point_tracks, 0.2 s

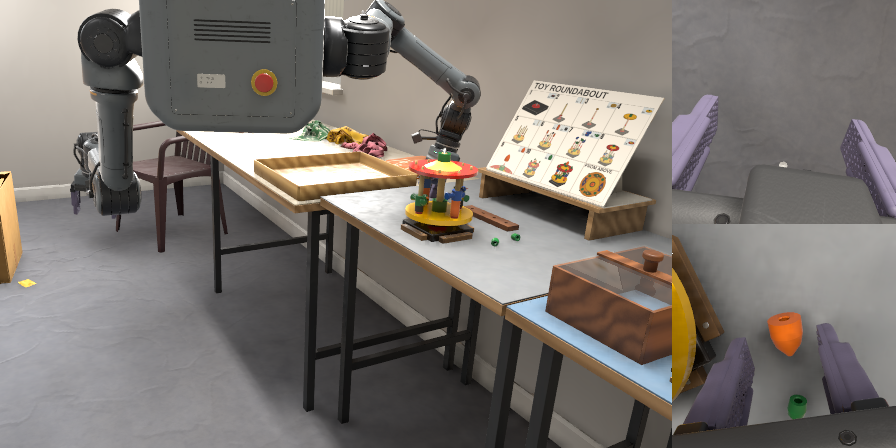R 263 -90 1654, -29 92 25, -26 -32 91, 48. L -695 -38 1718, -16 85 50, 99 12 13, 94. Base. Camera 1300, 4 -95 -32
0: (443.8, 149.5, 1.624)
1: (434.4, 194.0, 1.623)
2: (424.6, 187.3, 1.685)
10: (93.1, 173.0, 1.658)
11: (115.1, 212.2, 1.726)
12: (74.3, 207.5, 1.711)
base: (0.000, 0.000, 0.000)

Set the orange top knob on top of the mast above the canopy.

0: (441.9, 158.7, 1.633)
1: (432.3, 203.0, 1.632)
2: (423.0, 195.9, 1.694)
